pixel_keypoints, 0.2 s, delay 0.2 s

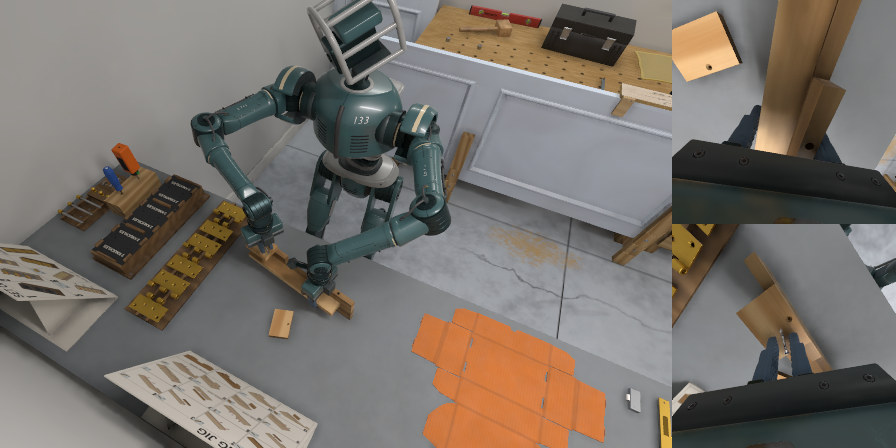R -215 71 1109, -5 56 83, 85 -41 33, 16. L -48 218 1094, -2 60 80, 60 -63 49, 58. Base. Camera 1067, 2 -60 -80

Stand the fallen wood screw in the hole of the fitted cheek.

R425501501426536503433531498 L483577500487599491479612509
